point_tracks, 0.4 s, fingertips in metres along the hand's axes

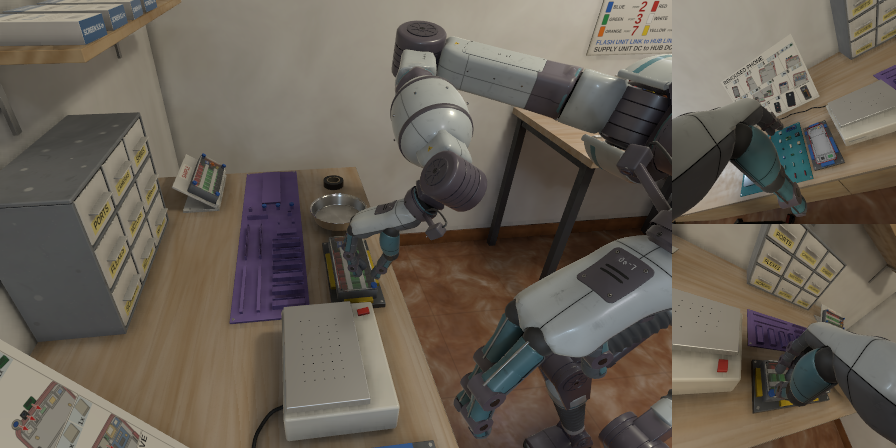R 65 88 831, -6 81 59, -92 -27 27, 13, tips 21 42 153, 34 76 155, 9 75 155. L 193 154 399, 0 83 56, 95 -18 26, 119, tips 22 14 152, 30 -130 154, 6 -130 154. Base. Camera 621, 0 -83 -56
0: (374.4, 218.4, 0.761)
1: (375.1, 269.5, 0.827)
2: (359.5, 264.5, 0.836)
3 thumb: (0.021, 0.042, 0.153)
4 index: (0.034, 0.076, 0.155)
5 middle: (0.009, 0.075, 0.155)
10: (576.4, 290.9, 0.332)
11: (592.5, 363.6, 0.417)
12: (473.4, 403.6, 0.381)
13 thumb: (0.022, 0.014, 0.152)
14 index: (0.030, -0.130, 0.154)
15 middle: (0.006, -0.130, 0.154)
base: (0.000, 0.000, 0.000)

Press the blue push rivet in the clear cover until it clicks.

0: (373.5, 217.9, 0.761)
1: (374.1, 269.1, 0.827)
2: (358.7, 264.1, 0.836)
3 thumb: (0.022, 0.041, 0.153)
4 index: (0.034, 0.074, 0.154)
10: (575.6, 290.7, 0.332)
11: (591.9, 363.4, 0.417)
12: (472.8, 403.3, 0.381)
